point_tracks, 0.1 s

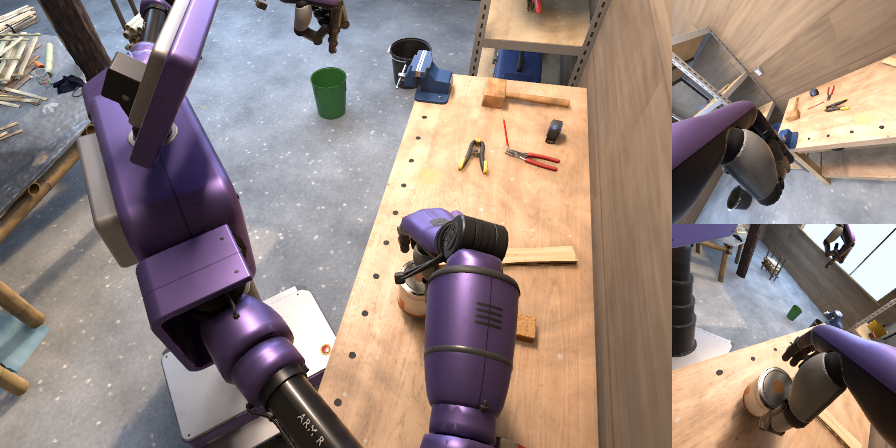R 203 113 1092, 8 63 77, -21 -75 63, 135, tips 27 1 218, 37 162 219, 7 163 220, -22 164 213, -49 167 187. L -12 -556 1407, 25 57 78, -94 32 6, 0, tips 36 -76 141, 31 -80 217, 10 -76 130, -18 -71 116, -39 -68 105. Camera 1086, -8 -62 -78
0: (422.1, 239.7, 1.000)
1: (429.4, 296.5, 1.044)
2: (408.3, 244.6, 1.141)
3: (0.027, 0.001, 0.218)
4: (0.037, 0.162, 0.219)
5: (0.007, 0.163, 0.220)
6: (-0.022, 0.164, 0.213)
7: (-0.049, 0.167, 0.187)
10: (320.8, 9.1, 1.314)
11: (328.1, 46.4, 1.408)
12: (334.2, 44.2, 1.407)
13: (0.036, -0.076, 0.141)
14: (0.031, -0.080, 0.217)
15: (0.010, -0.076, 0.130)
16: (-0.018, -0.071, 0.116)
17: (-0.039, -0.068, 0.105)

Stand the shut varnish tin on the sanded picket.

0: (421.3, 248.3, 1.024)
1: (427.9, 301.8, 1.071)
2: (408.3, 252.9, 1.163)
3: (0.026, 0.005, 0.218)
4: (0.037, 0.157, 0.219)
5: (0.007, 0.158, 0.220)
6: (-0.022, 0.159, 0.213)
7: (-0.049, 0.163, 0.189)
10: (320.9, 9.1, 1.314)
11: (328.2, 46.4, 1.408)
12: (334.2, 44.2, 1.407)
13: (0.036, -0.078, 0.140)
14: (0.030, -0.084, 0.218)
17: (-0.039, -0.068, 0.104)
